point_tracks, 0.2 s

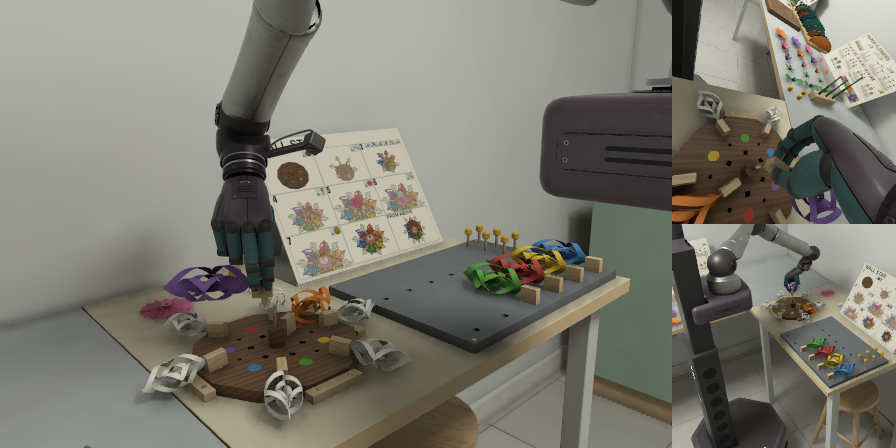R -101 72 722, 3 97 24, 11 23 -97, 7, tips 15 36 124, 24 59 125, 7 57 125, -10 42 56, -22 42 51. Base. Camera 339, -3 -97 -24
0: (253.5, 188.8, 0.694)
1: (260.1, 273.6, 0.736)
2: (259.6, 280.4, 0.709)
3: (0.015, 0.036, 0.124)
4: (0.024, 0.059, 0.125)
5: (0.007, 0.057, 0.125)
6: (-0.010, 0.042, 0.056)
7: (-0.022, 0.042, 0.051)
base: (0.000, 0.000, 0.000)

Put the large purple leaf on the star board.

0: (239.0, 219.3, 0.698)
1: (245.2, 302.9, 0.736)
2: (245.2, 308.6, 0.717)
3: (0.017, 0.049, 0.119)
4: (0.023, 0.053, 0.123)
5: (0.006, 0.050, 0.122)
7: (-0.021, 0.042, 0.051)
